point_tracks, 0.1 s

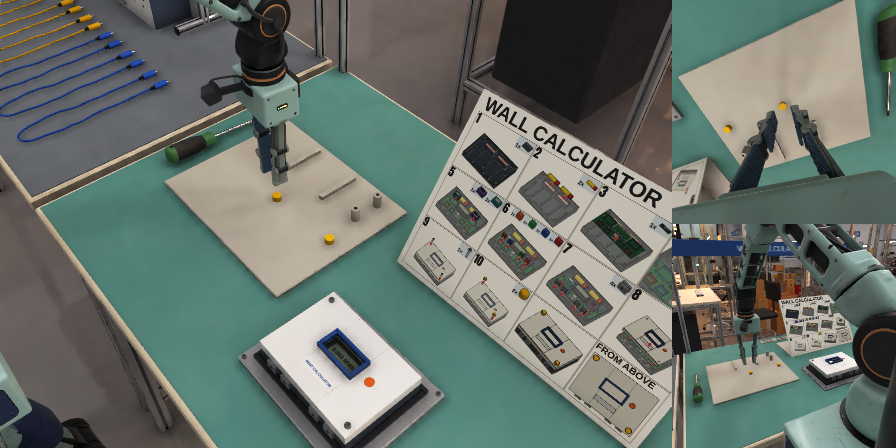R -105 -95 1061, 0 68 73, -57 -61 56, 27. Base. Camera 790, 0 -68 -73
0: (266.4, 107.2, 0.973)
1: (279.5, 173.7, 1.048)
2: (265.1, 157.9, 1.074)
base: (0.000, 0.000, 0.000)

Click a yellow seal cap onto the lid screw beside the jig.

0: (267.4, 109.9, 0.976)
1: (280.8, 176.2, 1.050)
2: (266.4, 160.7, 1.077)
